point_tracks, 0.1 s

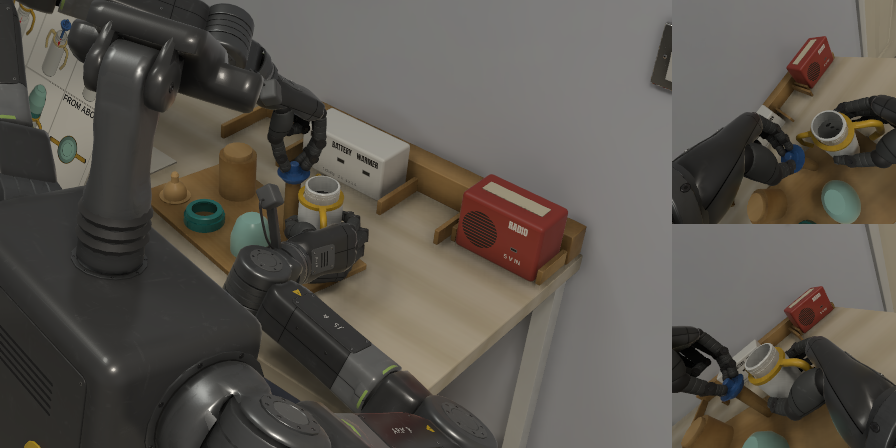R -22 -4 1536, -15 -30 94, 99 -2 15, 51, tips 15 13 124, 21 79 125, 4 80 125, -12 80 122, -27 75 109. L -57 -88 1560, -7 81 58, -88 22 -42, 12, tips 15 -32 124, 24 -60 125, 7 -59 126, -10 -40 66, -21 -39 59. Base. Camera 957, 7 -82 -57
0: (331.8, 248.4, 1.423)
1: (293.1, 220.9, 1.531)
2: (344.3, 219.8, 1.541)
3: (0.015, 0.013, 0.124)
4: (0.021, 0.079, 0.125)
5: (0.004, 0.080, 0.125)
6: (-0.012, 0.080, 0.122)
7: (-0.027, 0.075, 0.109)
10: (299.1, 83.5, 1.491)
11: (284.0, 162.0, 1.553)
12: (304.6, 157.6, 1.567)
13: (0.015, -0.032, 0.124)
14: (0.024, -0.060, 0.125)
15: (0.007, -0.059, 0.126)
16: (-0.010, -0.040, 0.066)
17: (-0.021, -0.039, 0.059)
base: (0.000, 0.000, 0.000)

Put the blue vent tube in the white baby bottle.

0: (331.9, 248.4, 1.423)
1: (298.6, 220.8, 1.532)
2: (339.0, 220.0, 1.540)
3: (0.015, 0.043, 0.118)
4: (0.021, 0.063, 0.123)
5: (0.005, 0.068, 0.122)
6: (-0.013, 0.076, 0.121)
10: (299.1, 83.7, 1.491)
11: (284.1, 162.2, 1.554)
12: (304.3, 157.8, 1.567)
13: (0.015, -0.031, 0.124)
14: (0.024, -0.056, 0.125)
15: (0.007, -0.059, 0.125)
16: (-0.010, -0.041, 0.066)
17: (-0.021, -0.040, 0.059)
